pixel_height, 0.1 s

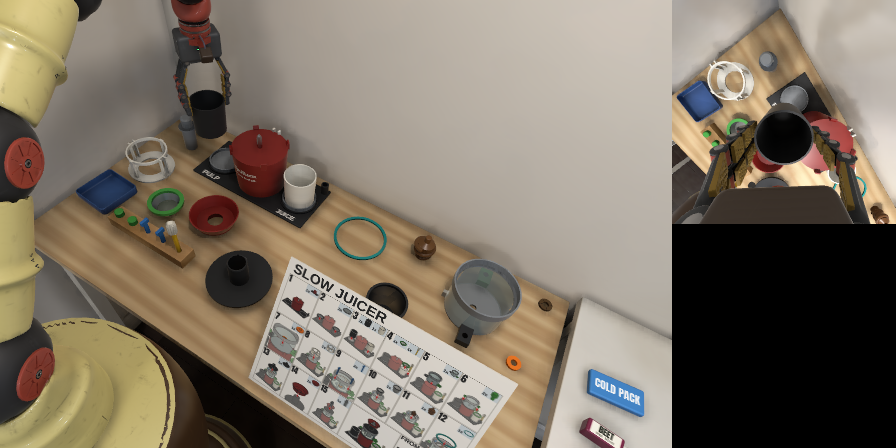R -258 657 892, -1 100 -1, 88 1 47, 83. Base. Camera 904, 7 78 63, 100 -9 0

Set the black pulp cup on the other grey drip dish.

R215098231501502499491 B500500500
